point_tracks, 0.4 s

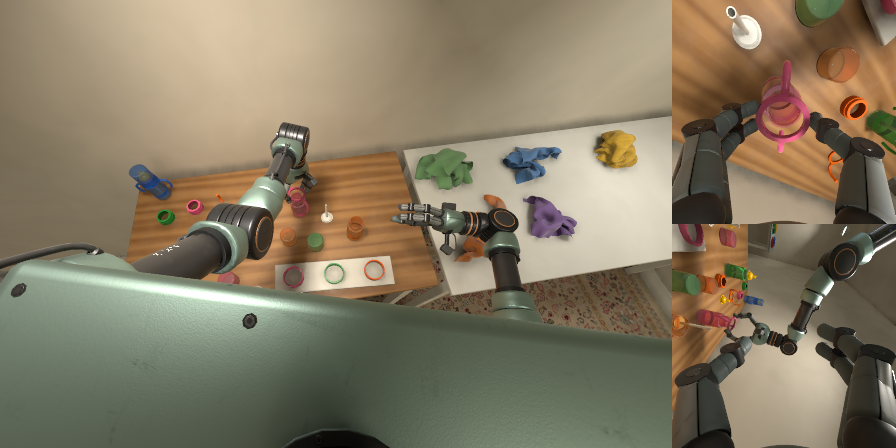R 161 -20 645, -99 -11 5, -3 -16 -99, 72, tips 0 -45 145, 12 44 146, -12 44 146. L -133 -102 873, -10 52 85, -67 59 -44, 52, tips 0 35 145, 12 -34 146, -12 -35 147. Base. Camera 874, 0 -42 -91
0: (448.3, 220.6, 0.639)
1: (395.8, 218.3, 0.690)
2: (403.8, 211.4, 0.600)
3: (0.000, -0.045, 0.145)
4: (0.012, 0.044, 0.146)
5: (-0.012, 0.044, 0.146)
10: (294.5, 167.9, 0.771)
11: (287.6, 198.7, 0.857)
12: (303.4, 187.1, 0.889)
13: (0.000, 0.035, 0.145)
14: (0.012, -0.034, 0.146)
15: (-0.012, -0.035, 0.147)
base: (0.000, 0.000, 0.000)

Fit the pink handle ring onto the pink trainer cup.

0: (448.3, 220.5, 0.640)
1: (395.8, 218.3, 0.690)
2: (403.8, 211.4, 0.600)
5: (-0.012, 0.045, 0.146)
10: (294.7, 170.9, 0.774)
11: (289.5, 199.7, 0.865)
12: (302.1, 190.3, 0.890)
13: (0.000, 0.021, 0.142)
14: (0.012, -0.024, 0.144)
15: (-0.012, -0.023, 0.145)
